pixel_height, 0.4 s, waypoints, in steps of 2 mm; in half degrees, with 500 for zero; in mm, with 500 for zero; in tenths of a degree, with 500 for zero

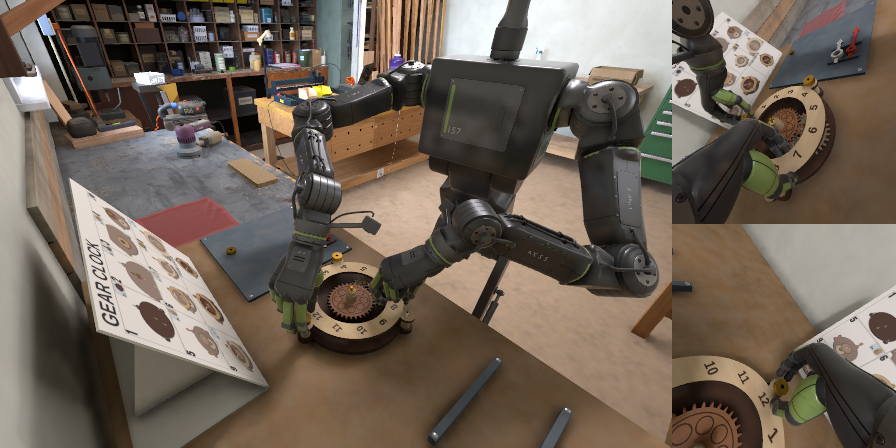R -47 451 385, 0 100 1, -36 1 -93, 31, tips 14 24 124, 24 70 126, 7 70 125, -10 40 66, -22 40 59. L 127 467 449, -2 100 0, 100 2 -5, 26, tips 15 -27 125, 24 -67 125, 6 -68 125, -10 -43 56, -22 -42 51. Base. Camera 1362, 1 54 84, 100 -2 0

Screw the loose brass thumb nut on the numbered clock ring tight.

R304315456499435499490t501505499i500496500m500498500r500500499l500500500 L394297448500500500485t502483496i499509497m500507498r500500500l500500500 B500500500
